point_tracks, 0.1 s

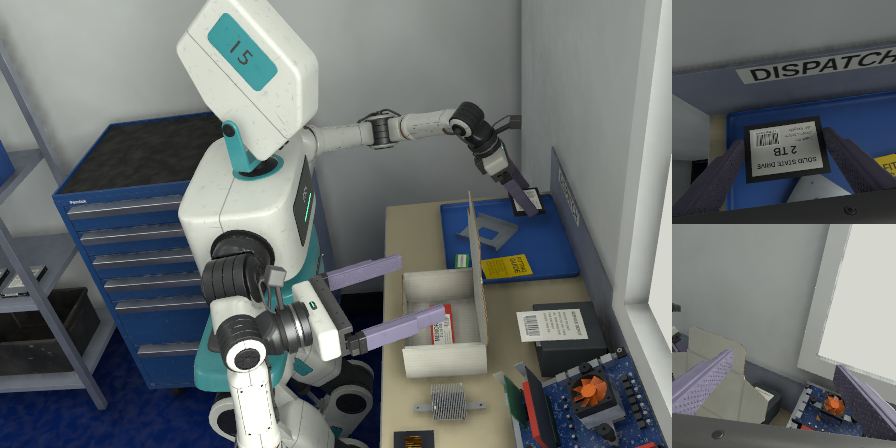R 113 92 916, 93 -27 24, 34 45 -82, 128. L 452 -63 1490, 64 65 42, -6 58 -81, 99. Base. Camera 946, -17 -81 -57
0: (335.5, 311.3, 0.888)
1: (391.4, 260.6, 0.977)
2: (436.4, 315.4, 0.855)
10: (499.0, 161.6, 1.440)
11: (530.7, 210.7, 1.441)
12: (521.4, 183.0, 1.538)
base: (0.000, 0.000, 0.000)

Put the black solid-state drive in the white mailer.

0: (335.4, 311.3, 0.888)
1: (391.3, 260.6, 0.977)
2: (436.3, 315.4, 0.855)
10: (480.8, 166.6, 1.421)
11: (512.4, 216.0, 1.425)
12: (504.5, 188.7, 1.518)
